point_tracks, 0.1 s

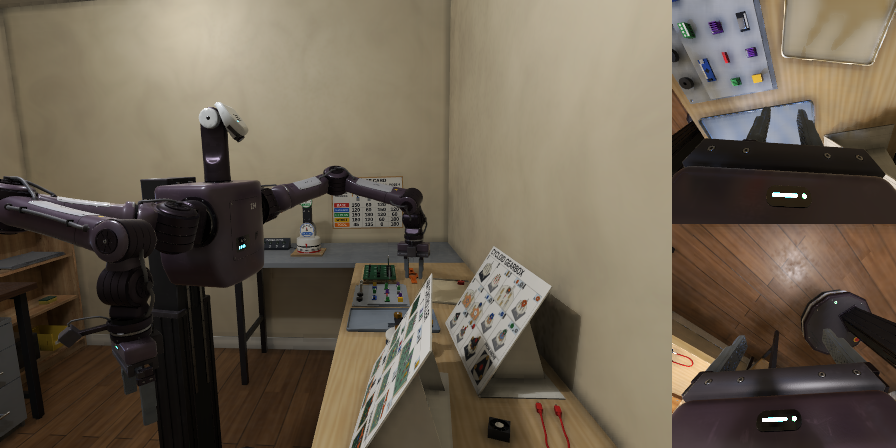R -343 307 699, 3 99 15, -65 -10 75, 110. L 286 187 1472, 3 99 15, 93 2 -37, 38. Base. Camera 545, -3 -99 -15
0: (130.8, 334.1, 0.681)
1: (149.8, 416.2, 0.650)
2: (128.7, 384.3, 0.748)
10: (412.8, 241.9, 1.454)
11: (420.9, 274.5, 1.461)
12: (405.1, 273.4, 1.482)
base: (0.000, 0.000, 0.000)

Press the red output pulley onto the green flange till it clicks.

0: (131.0, 334.1, 0.681)
1: (150.0, 416.1, 0.650)
2: (128.9, 384.1, 0.748)
10: (414.1, 240.4, 1.496)
11: (422.0, 272.1, 1.504)
12: (406.5, 271.1, 1.523)
